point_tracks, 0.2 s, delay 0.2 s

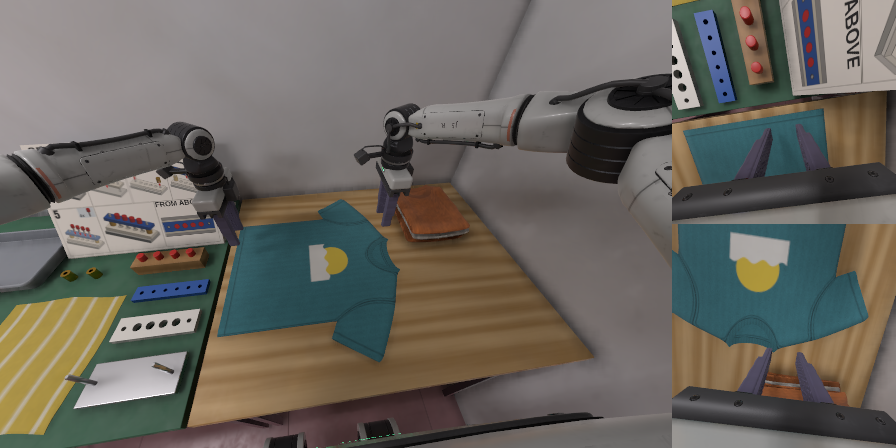R 136 -24 638, 0 70 71, -12 -71 70, 44. L -270 26 605, 0 70 72, -12 -71 69, 44. Base. Head -7 46. Camera 1283, 0 -70 -72
0: (390.0, 179.0, 0.553)
1: (385.7, 222.3, 0.616)
2: (379.7, 207.0, 0.660)
10: (218.1, 198.1, 0.519)
11: (237.1, 224.2, 0.627)
12: (232.5, 241.8, 0.582)
base: (0.000, 0.000, 0.000)
head: (-0.121, 0.800)

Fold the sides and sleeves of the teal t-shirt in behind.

0: (377.1, 194.0, 0.599)
1: (374.2, 232.7, 0.663)
2: (369.3, 217.7, 0.707)
10: (226.7, 207.0, 0.564)
11: (243.1, 229.7, 0.672)
12: (239.3, 246.5, 0.628)
